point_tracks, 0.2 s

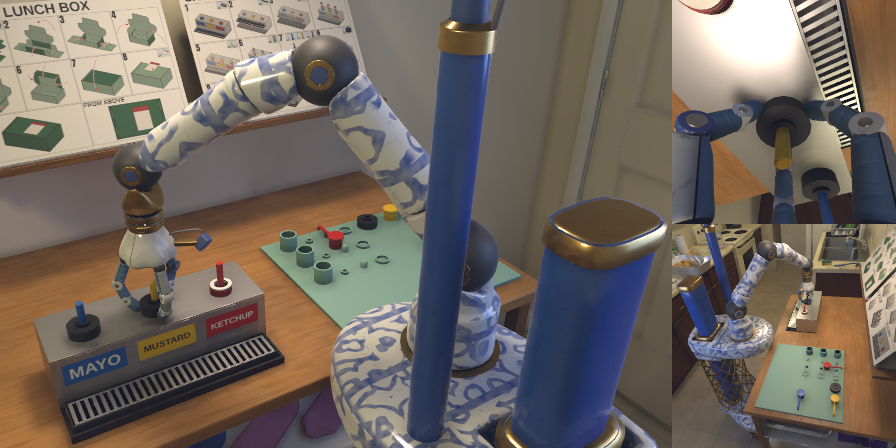R -309 134 1133, -2 88 47, -39 43 -82, 45, tips 0 -31 146, 26 16 146, -27 15 146. Base. Camera 790, 2 -88 -47
0: (146.4, 240.5, 1.076)
1: (165.7, 291.6, 1.160)
2: (142.4, 311.7, 1.106)
3: (0.000, -0.031, 0.146)
4: (0.026, 0.016, 0.146)
5: (-0.027, 0.015, 0.146)
base: (0.000, 0.000, 0.000)

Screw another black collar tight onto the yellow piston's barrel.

0: (146.9, 240.5, 1.077)
1: (168.6, 296.4, 1.147)
2: (141.2, 306.8, 1.119)
3: (0.000, -0.020, 0.143)
4: (0.013, 0.008, 0.141)
5: (-0.013, 0.008, 0.141)
